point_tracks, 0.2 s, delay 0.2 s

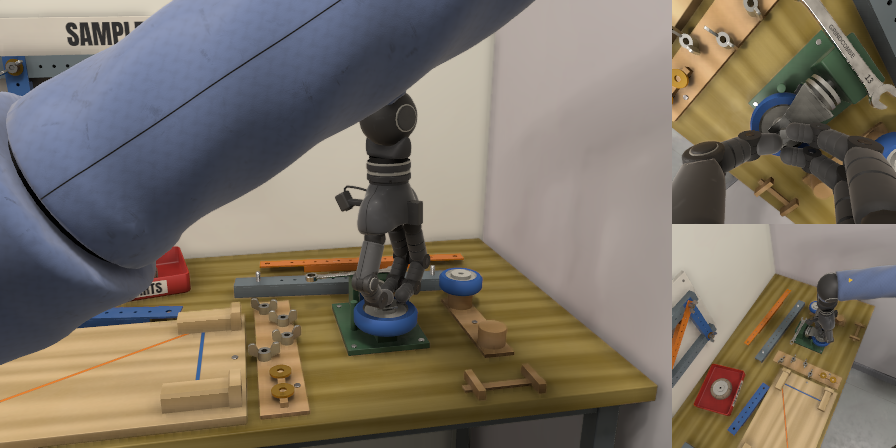R 79 111 850, 4 96 27, 61 -24 75, 0, tips 0 -13 159, 15 11 160, -15 7 159. Base. Camera 434, -2 -95 -30
0: (388.5, 219.7, 0.817)
1: (385.9, 301.9, 0.843)
2: (393.4, 297.3, 0.858)
3: (0.000, -0.013, 0.159)
4: (0.015, 0.011, 0.160)
5: (-0.015, 0.007, 0.159)
base: (0.000, 0.000, 0.000)

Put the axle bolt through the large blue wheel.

0: (388.8, 221.1, 0.819)
1: (386.4, 305.2, 0.837)
2: (394.2, 296.2, 0.867)
3: (0.000, -0.021, 0.158)
4: (0.015, 0.019, 0.160)
5: (-0.015, 0.017, 0.159)
